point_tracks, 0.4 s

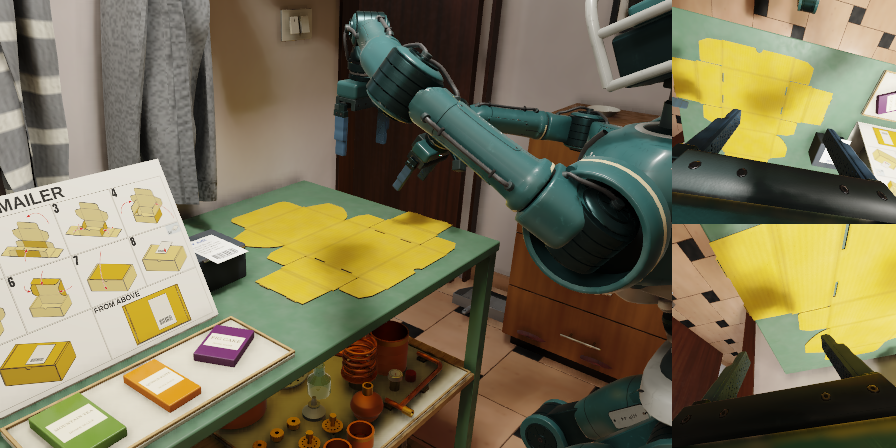R 183 -108 1538, -42 65 64, -65 28 -71, 96. L 49 -155 1206, -5 91 40, -67 27 -70, 110. Base. Camera 1359, 2 -92 -38
0: (435.5, 142.9, 1.461)
1: (423.1, 173.4, 1.579)
2: (396.2, 184.3, 1.497)
10: (365.0, 78.6, 1.158)
11: (338.4, 148.2, 1.161)
12: (381.7, 135.8, 1.251)
base: (0.000, 0.000, 0.000)

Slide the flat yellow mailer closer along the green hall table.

0: (418.0, 158.9, 1.507)
1: (403.2, 189.0, 1.613)
2: (384.0, 197.1, 1.553)
10: (333.7, 132.4, 1.164)
11: (303.7, 191.6, 1.201)
12: (332.6, 181.6, 1.259)
